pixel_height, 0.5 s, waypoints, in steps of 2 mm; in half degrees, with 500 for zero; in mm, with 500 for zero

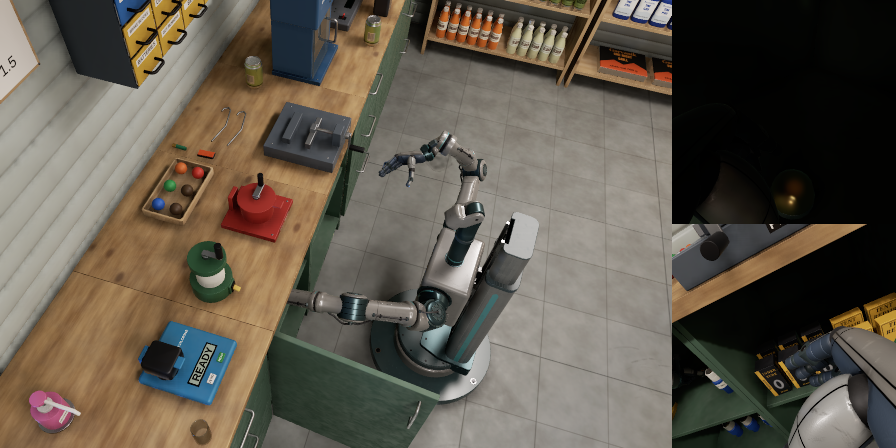R 310 1479 1314, -44 46 -77, -82 15 56, 93, tips 15 -10 122, 21 103 119, 4 105 123, -13 105 119, -28 102 98. L -332 1777 940, -46 77 44, 71 1 70, 48, tips 15 -2 122, 15 -93 121, 6 -36 87, -8 -31 79, -18 -32 71. Camera 1804, 5 80 59, 100 -7 0

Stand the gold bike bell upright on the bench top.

R394177163t500500500 L210303008500500500495t500497500i500504500m500499501r500499500l501500499
